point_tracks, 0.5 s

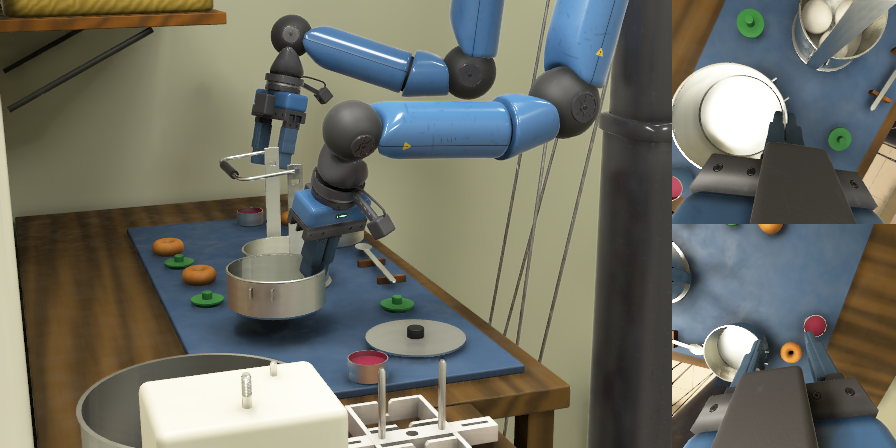R -117 -115 1919, -17 98 8, -67 -18 72, 58. L -30 60 1461, -23 80 56, 82 -15 55, 6. Base. Camera 523, -1 -97 -26
0: (281.1, 92.7, 1.910)
1: (283.6, 162.0, 1.891)
2: (256.2, 156.1, 1.947)
10: (332.8, 196.1, 1.394)
11: (320.9, 265.5, 1.468)
12: (304.9, 268.8, 1.454)
base: (0.000, 0.000, 0.000)

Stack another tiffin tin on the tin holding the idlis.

0: (281.3, 92.6, 1.910)
1: (283.8, 161.8, 1.892)
2: (256.4, 156.0, 1.948)
10: (340.2, 98.4, 1.419)
11: (314.3, 173.1, 1.483)
12: (304.9, 175.0, 1.467)
